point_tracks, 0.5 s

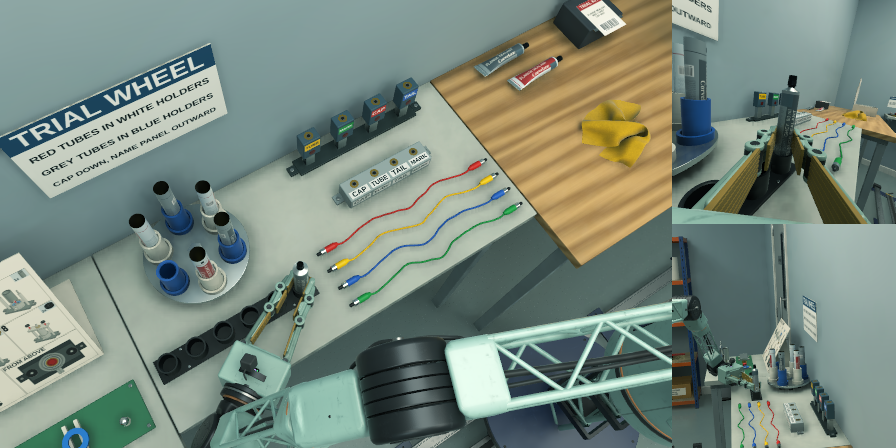R -78 131 1192, 38 -80 47, 92 37 -12, 29. Base. Camera 2099, 4 -39 -92
0: (273.0, 336.4, 1.135)
1: (287.1, 281.0, 1.195)
2: (308.6, 290.0, 1.189)
base: (0.000, 0.000, 0.000)

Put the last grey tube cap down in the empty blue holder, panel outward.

0: (270.3, 331.9, 1.077)
1: (284.1, 272.9, 1.133)
2: (306.2, 282.7, 1.133)
